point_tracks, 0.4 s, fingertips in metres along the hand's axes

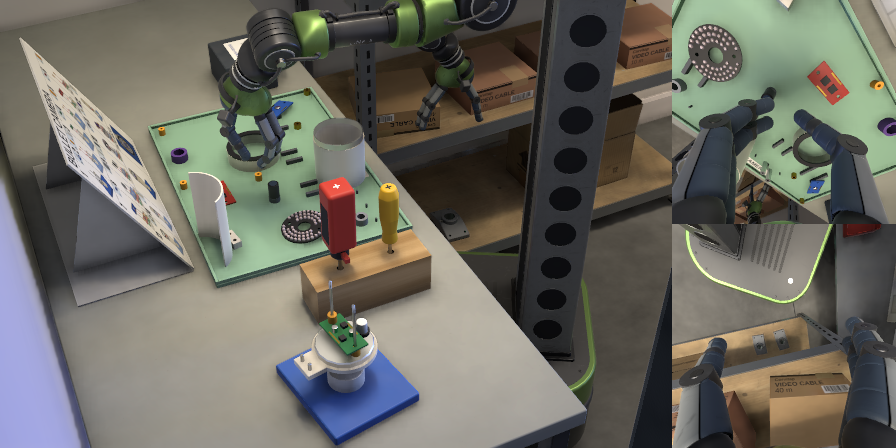R 269 -247 2254, -3 86 51, -95 13 -27, 126, tips 0 -75 146, 12 74 147, -12 74 147. L -139 -120 1643, 9 80 59, -89 -20 41, 21, tips 0 20 146, 12 -19 147, -12 -19 146. Base. Camera 1902, -4 -77 -63
0: (454.2, 70.1, 2.192)
1: (477.6, 115.0, 2.274)
2: (420.5, 121.1, 2.234)
3 thumb: (0.000, -0.075, 0.146)
4 index: (0.012, 0.074, 0.147)
5 middle: (-0.012, 0.074, 0.147)
10: (243.6, 91.6, 1.572)
11: (243.5, 151.2, 1.652)
12: (264.2, 155.4, 1.635)
13 thumb: (0.000, 0.020, 0.146)
14 index: (0.012, -0.019, 0.147)
15 middle: (-0.012, -0.019, 0.146)
base: (0.000, 0.000, 0.000)

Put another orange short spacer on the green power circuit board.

10: (244.1, 99.6, 1.636)
11: (244.1, 155.5, 1.718)
12: (262.6, 161.3, 1.698)
